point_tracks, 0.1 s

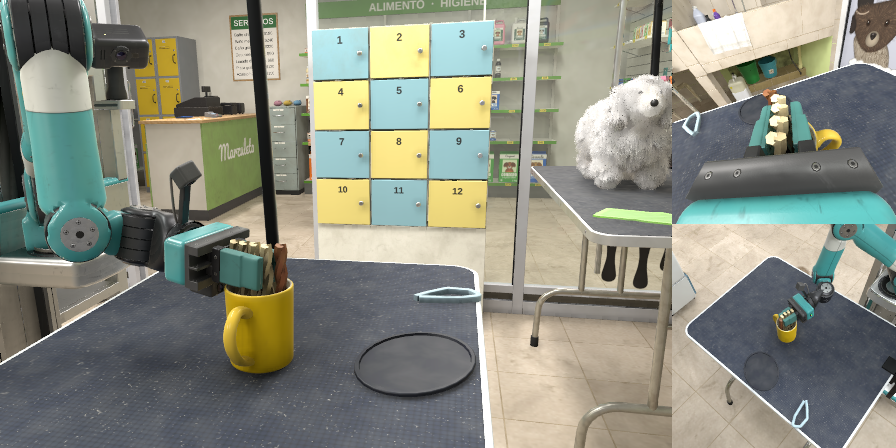R -88 51 614, 88 19 -43, -47 22 -86, 19. Camera 308, -2 -97 -23
0: (180.0, 245.4, 0.666)
1: (268.5, 262.5, 0.631)
2: (248.3, 272.3, 0.597)

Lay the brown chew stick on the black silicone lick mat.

0: (180.0, 245.6, 0.666)
1: (263.8, 265.2, 0.622)
2: (253.2, 270.2, 0.605)
